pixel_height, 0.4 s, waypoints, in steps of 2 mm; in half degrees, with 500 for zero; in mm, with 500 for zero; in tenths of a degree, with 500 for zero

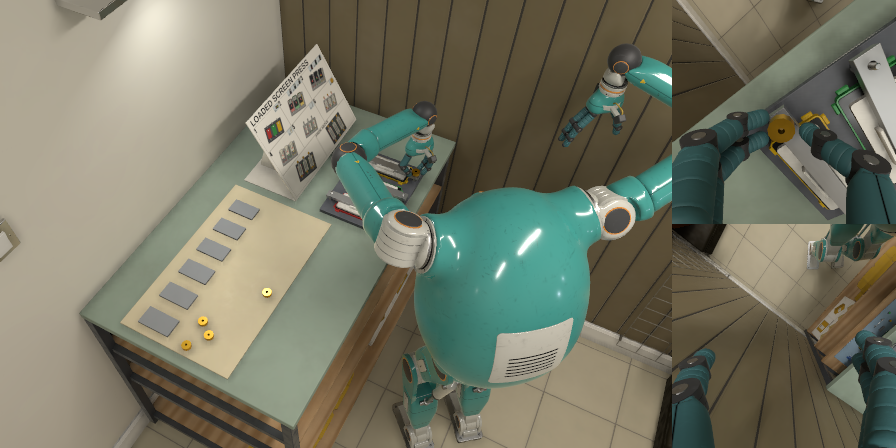R 666 1109 1167, 0 100 0, -97 0 -23, 126, tips 0 -75 146, 12 74 147, -12 74 147. L 253 1403 1312, 0 100 0, -92 0 -40, 28, tips 0 23 145, 12 -22 147, -12 -22 147. Base. Camera 2262, 0 79 62, 100 0 0

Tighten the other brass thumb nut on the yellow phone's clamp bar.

R590133577 L414169430500503500494t500496500i500505500m500505500
